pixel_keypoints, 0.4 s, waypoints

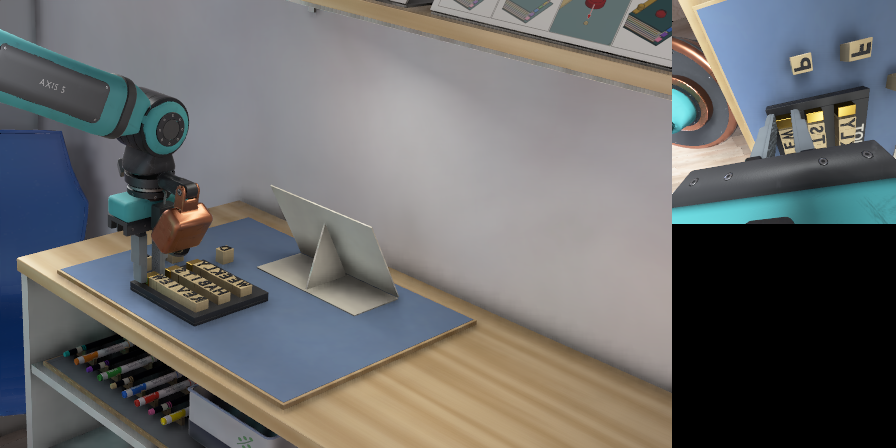R -270 67 1619, -7 93 36, 70 -21 68, 21. Camera 1490, 7 -93 -36

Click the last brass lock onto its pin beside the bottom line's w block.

R315458501308576506319571497
